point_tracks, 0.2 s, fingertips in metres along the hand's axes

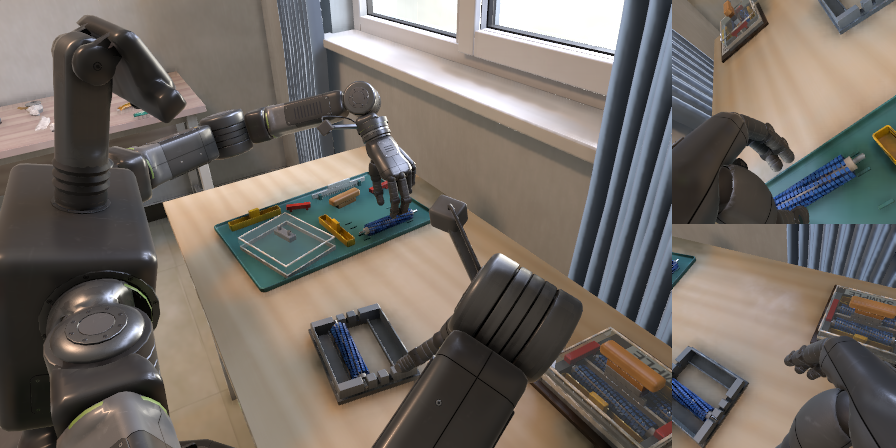R 122 142 576, -44 51 74, 83 -10 55, 96, tips 15 -12 123, 21 106 124, 4 106 125, -13 107 122, -28 104 102. L 109 -39 1071, 9 85 53, -49 -42 76, 42, tips 15 -18 125, 24 -75 126, 7 -75 125, -10 -40 66, -21 -39 60. Base. Camera 600, -9 -84 -53
0: (519.9, 308.5, 0.487)
1: (405.6, 362.8, 0.544)
2: (479.2, 338.2, 0.608)
3 thumb: (0.015, -0.012, 0.123)
4 index: (0.021, 0.106, 0.124)
5 middle: (0.004, 0.106, 0.125)
6 ring: (-0.013, 0.107, 0.122)
7 little: (-0.028, 0.104, 0.102)
10: (385.4, 151.2, 1.008)
11: (379.2, 198.5, 1.095)
12: (396.2, 210.2, 1.047)
13 thumb: (0.015, -0.018, 0.125)
14 index: (0.024, -0.075, 0.126)
15 middle: (0.007, -0.075, 0.125)
16 ring: (-0.010, -0.040, 0.066)
17 little: (-0.021, -0.039, 0.060)
base: (0.000, 0.000, 0.000)

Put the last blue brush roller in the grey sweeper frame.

0: (520.1, 308.5, 0.487)
1: (405.8, 362.8, 0.544)
2: (479.3, 338.3, 0.608)
10: (384.7, 154.5, 1.012)
11: (380.2, 202.0, 1.096)
12: (395.0, 212.2, 1.055)
13 thumb: (0.015, -0.024, 0.125)
14 index: (0.024, -0.069, 0.126)
15 middle: (0.006, -0.070, 0.125)
16 ring: (-0.010, -0.040, 0.065)
